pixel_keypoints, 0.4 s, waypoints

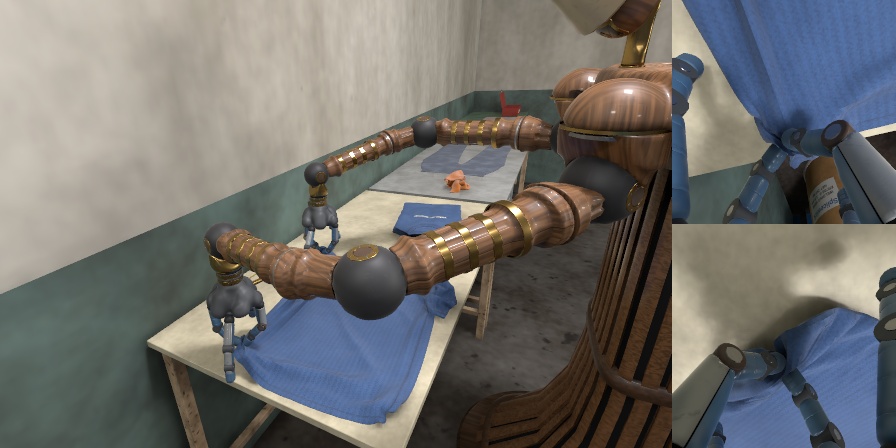R -49 97 1336, 5 92 39, 90 13 -43, 0, tips 0 -11 175, 128 0 171, 0 9 174, -129 0 171. L -235 295 944, 5 92 39, 100 -5 -3, 0, tips 0 10 175, 116 0 176, 0 -9 173, -115 0 177. Base. Camera 1492, -6 -92 -39

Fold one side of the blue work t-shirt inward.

R490489486491535485494536488t500516489i500500500m500474481r501500500 L405611487416673485408671489t500482488i500500500m500524482r499500500 B500500500
